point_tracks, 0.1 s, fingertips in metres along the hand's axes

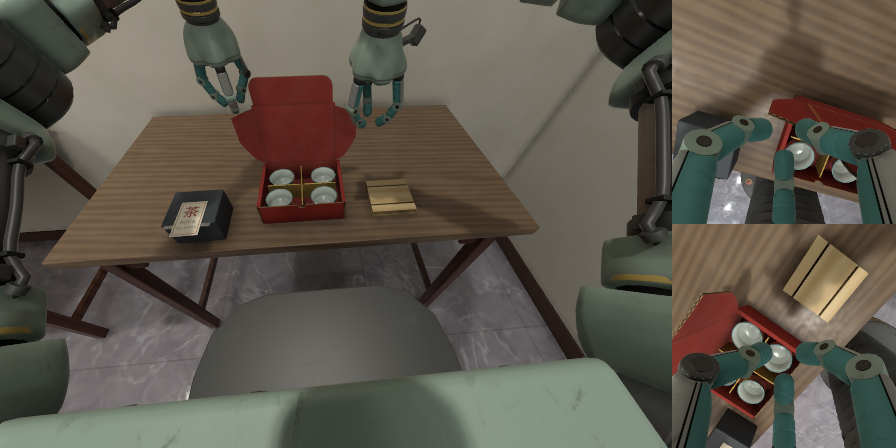R 69 -218 468, 1 45 89, 15 88 -44, 24, tips 0 -20 147, 17 10 147, -17 10 146. L -232 -274 514, -6 46 88, 61 -68 40, 23, tips 0 19 146, 17 -10 146, -17 -10 147. Base. Camera 492, 0 -60 -80
0: (378.0, 49.3, 0.360)
1: (366.6, 108.5, 0.477)
2: (371.4, 123.0, 0.458)
3 thumb: (0.000, -0.020, 0.147)
4 index: (0.017, 0.010, 0.147)
5 middle: (-0.017, 0.010, 0.146)
10: (208.8, 37.1, 0.408)
11: (239.0, 95.8, 0.523)
12: (223.6, 104.8, 0.506)
13 thumb: (0.000, 0.019, 0.146)
14 index: (0.017, -0.010, 0.146)
15 middle: (-0.017, -0.010, 0.147)
base: (0.000, 0.000, 0.000)

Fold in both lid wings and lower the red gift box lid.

0: (379.1, 34.8, 0.370)
1: (365.6, 96.6, 0.487)
2: (375.8, 109.1, 0.469)
10: (208.8, 37.4, 0.408)
11: (238.9, 96.0, 0.523)
12: (223.6, 105.0, 0.506)
15 middle: (-0.017, -0.010, 0.146)
